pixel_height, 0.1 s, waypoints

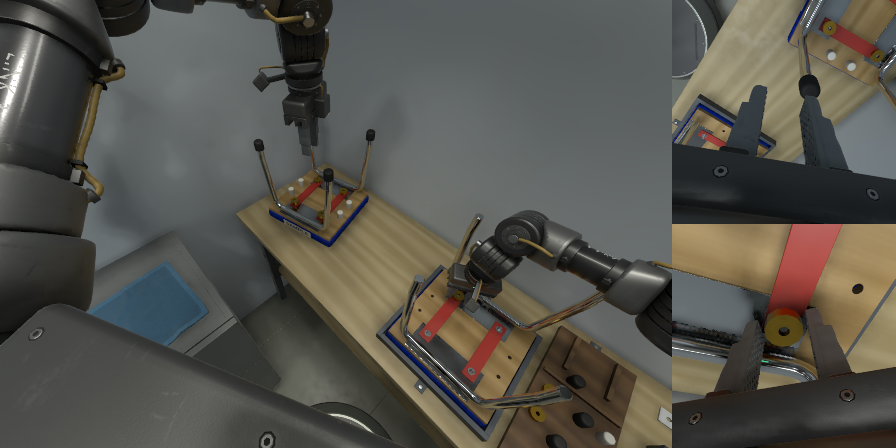R 335 681 325, 0 100 8, -96 -2 28, 36. L -58 343 525, 1 100 0, 34 0 94, 29. Base. Camera 753, 0 76 65, 100 0 0

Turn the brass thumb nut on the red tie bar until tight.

R458294073500500501503 L309144410501500501500 B500500500
